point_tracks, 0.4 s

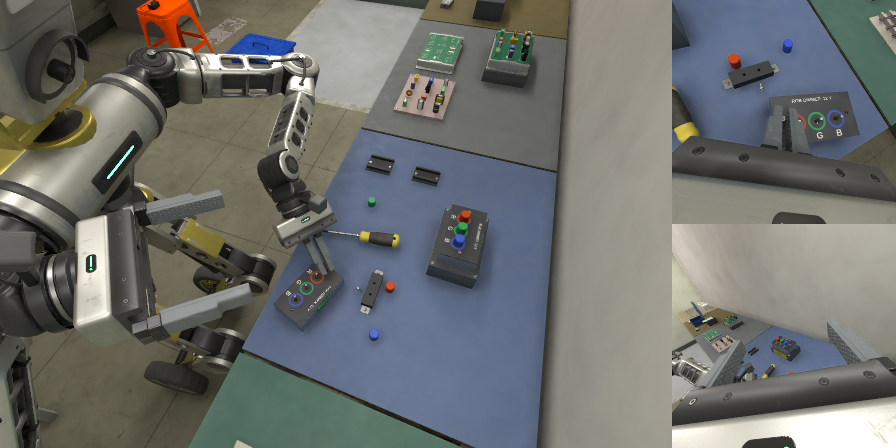R -110 20 354, 92 -27 28, 39 74 -56, 110. L -21 84 715, 41 88 23, -84 46 -28, 7. Base. Camera 1382, -4 -58 -81
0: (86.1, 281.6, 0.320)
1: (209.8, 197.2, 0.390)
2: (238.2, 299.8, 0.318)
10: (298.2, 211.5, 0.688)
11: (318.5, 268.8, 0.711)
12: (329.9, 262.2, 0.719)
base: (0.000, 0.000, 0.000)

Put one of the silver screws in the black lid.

10: (298.6, 212.8, 0.691)
11: (320.1, 269.0, 0.716)
12: (328.8, 264.0, 0.722)
